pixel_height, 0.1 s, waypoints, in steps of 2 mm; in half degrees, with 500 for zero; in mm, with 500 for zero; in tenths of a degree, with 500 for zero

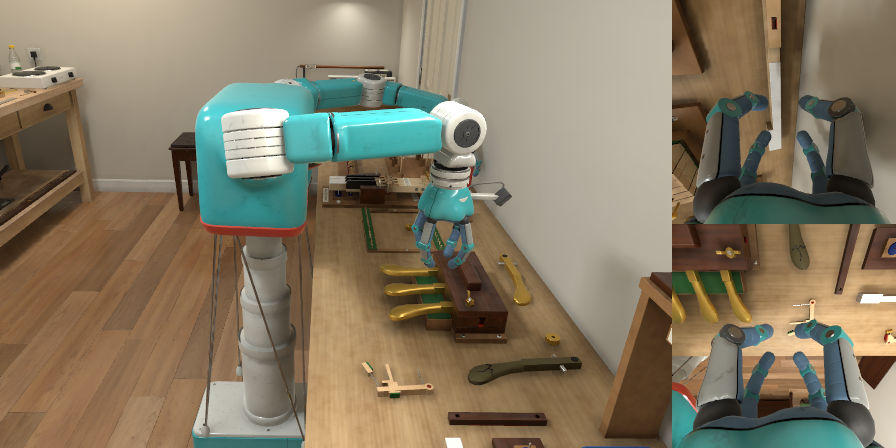R 179 391 752, -1 100 0, -70 0 -71, 36, tips 0 -25 123, 25 0 123, 0 24 123, -24 0 123. L 449 540 1647, 27 96 0, 67 -18 72, 49, tips 0 32 124, 31 0 123, 0 -31 123, -31 0 123. Base. Camera 1460, 1 41 91, 100 -2 0

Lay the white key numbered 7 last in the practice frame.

R439255534500500500499t500501500i500500499m500500500r500500500 L465172458500499500499t500500500i500500500m500500500r500500500 B500500500
